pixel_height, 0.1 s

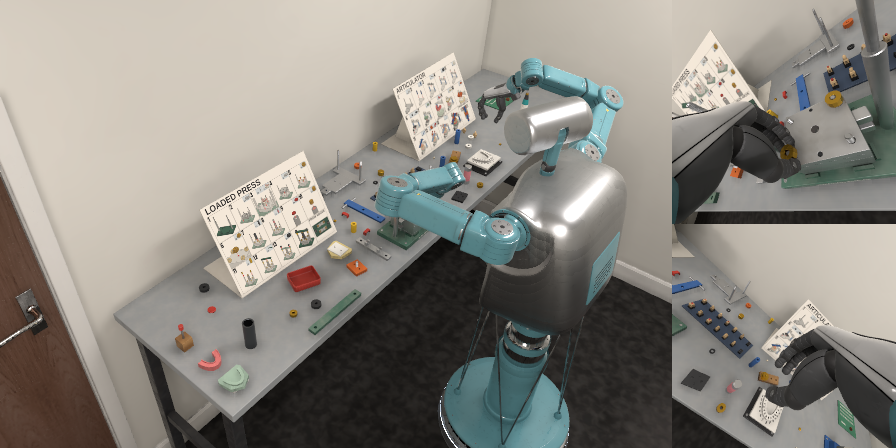R 526 1091 1860, 0 100 0, -75 0 66, 29, tips 15 25 124, 23 69 125, 7 69 125. L 251 1299 1580, -1 100 0, 95 1 -30, 20, tips 15 -30 124, 24 -64 125, 6 -65 126. Base. Camera 1388, 0 64 76, 100 0 0

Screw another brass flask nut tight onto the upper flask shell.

R489116297500500500499t500501500i500500500m500500500 L412216088499515500480t502476491i498510496m499510495
